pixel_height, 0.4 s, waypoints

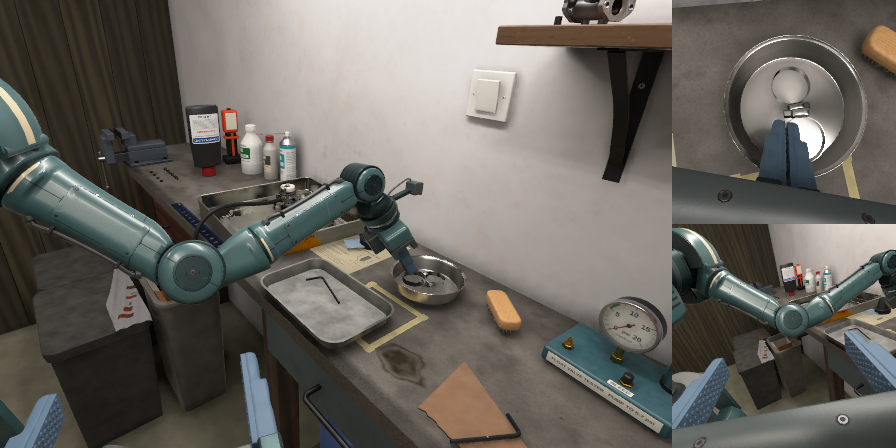R -111 210 183, -30 7 95, 95 -2 30, 110. L 153 390 656, 50 86 14, 27 0 -96, 1. Camera 445, 1 42 91, 100 -3 0

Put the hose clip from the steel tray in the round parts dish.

R153396235500500500500 L408268049500500499499
